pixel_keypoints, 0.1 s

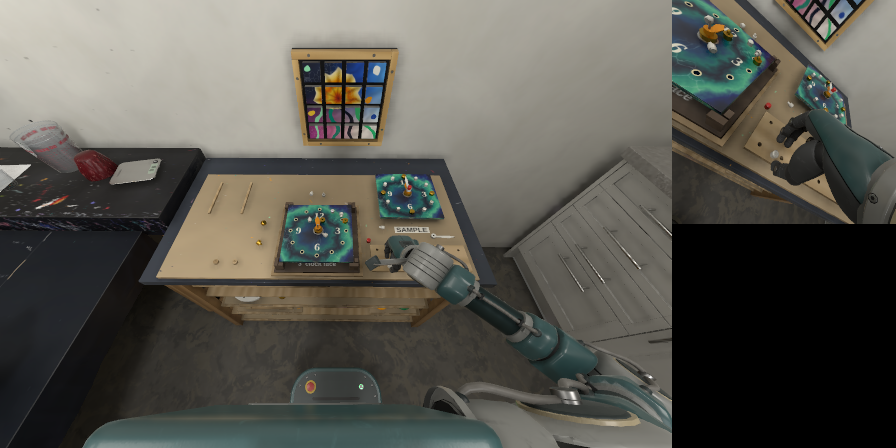R 162 110 653, 0 59 81, 0 -81 59, 29, tips 15 25 125, 24 69 125, 6 69 125, -10 40 66, -21 39 60. Base. Head 0 54. Camera 1455, 0 -59 -81

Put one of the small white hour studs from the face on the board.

R564524508554565512553547504t500504500i500496501m500496500l500500500
